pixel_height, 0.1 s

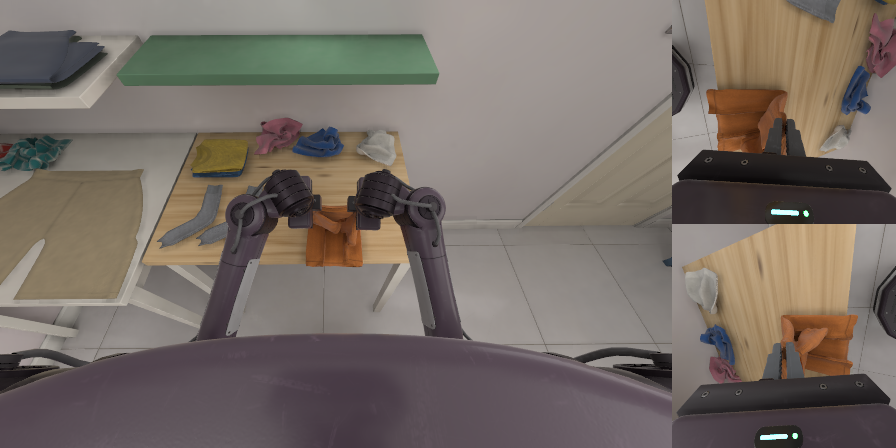R 67 519 368, -4 88 47, -2 47 -88, 6. L -73 520 372, 4 88 47, -2 -47 88, 6. Base. Head 0 58. Camera 680, 0 85 53, 100 0 0

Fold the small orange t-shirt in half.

R361208158500500500501 L307207157499500500501 B502500500
